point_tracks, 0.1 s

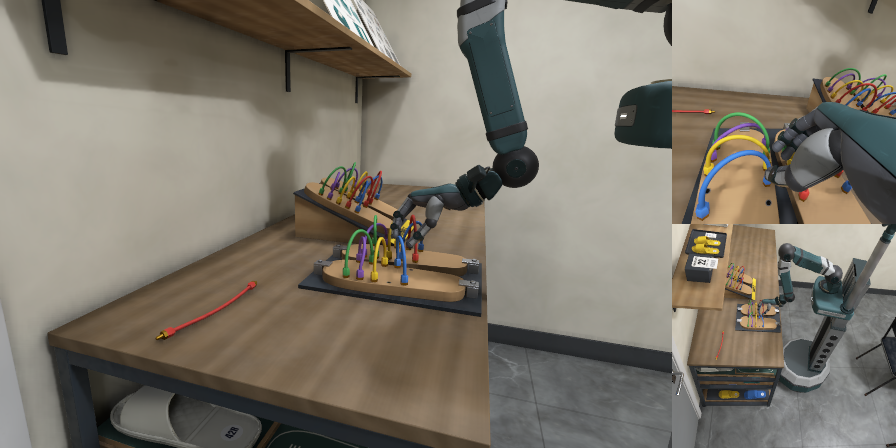R 135 26 784, -52 85 -1, -61 -37 71, 20, tips 15 30 125, 23 64 125, 6 64 125. Base. Camera 307, 1 -97 -25
0: (435.7, 184.2, 0.785)
1: (411.4, 240.4, 0.770)
2: (396.6, 232.5, 0.798)
3: (0.015, 0.030, 0.125)
4: (0.023, 0.064, 0.125)
5: (0.006, 0.064, 0.125)
base: (0.000, 0.000, 0.000)

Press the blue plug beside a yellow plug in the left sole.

0: (433.0, 194.4, 0.789)
1: (409.0, 250.6, 0.774)
2: (394.3, 242.4, 0.801)
3: (0.015, 0.029, 0.125)
